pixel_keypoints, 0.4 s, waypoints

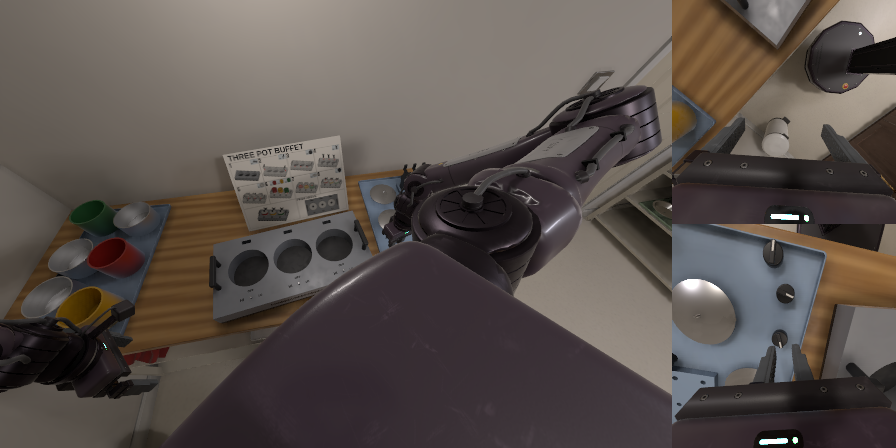R 205 69 775, 0 58 82, -90 36 -25, 22. L -417 288 466, 0 57 82, 76 53 -37, 110. Base. Head -49 55. Camera 763, 0 -57 -82

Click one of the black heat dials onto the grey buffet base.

R564510565561532560552540557 L247698500 B500500500
